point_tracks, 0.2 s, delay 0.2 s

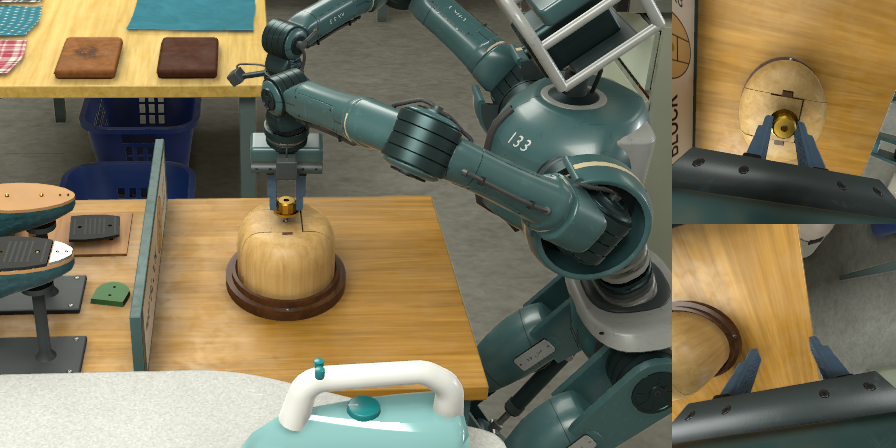R -95 -133 2005, -4 86 51, -8 -51 86, 69. L -80 -37 1798, -3 76 65, 100 0 4, 31. Base. Camera 1039, 3 -86 -51
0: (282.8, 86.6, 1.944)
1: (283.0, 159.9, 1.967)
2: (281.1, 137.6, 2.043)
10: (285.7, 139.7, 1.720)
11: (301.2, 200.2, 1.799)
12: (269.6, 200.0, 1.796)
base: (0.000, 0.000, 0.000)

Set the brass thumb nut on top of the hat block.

0: (282.7, 86.8, 1.944)
1: (283.0, 160.1, 1.967)
2: (281.0, 137.8, 2.043)
10: (285.8, 145.1, 1.724)
11: (291.7, 205.2, 1.802)
12: (279.3, 205.1, 1.801)
